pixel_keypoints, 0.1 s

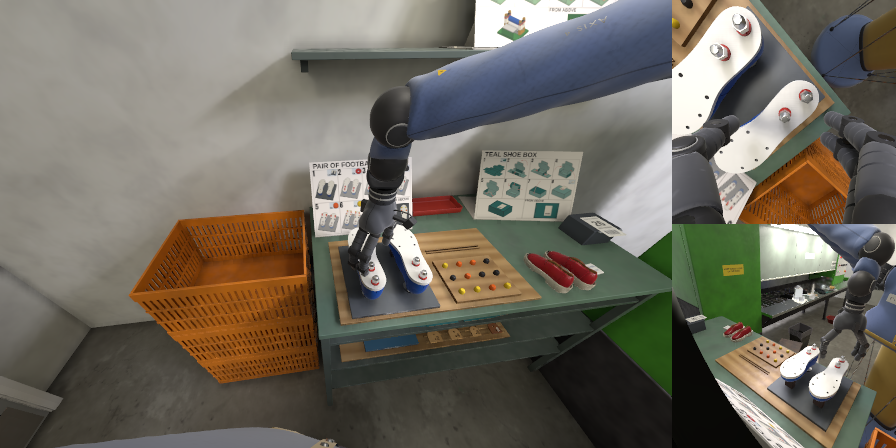R 102 79 612, 0 77 64, -64 49 -59, 110, tips 0 -71 177, 15 62 178, -15 62 178. Base. Camera 639, 0 -77 -64

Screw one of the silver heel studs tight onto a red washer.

R541491504539522508531565497t500508500i500488500m500488500 B500500500
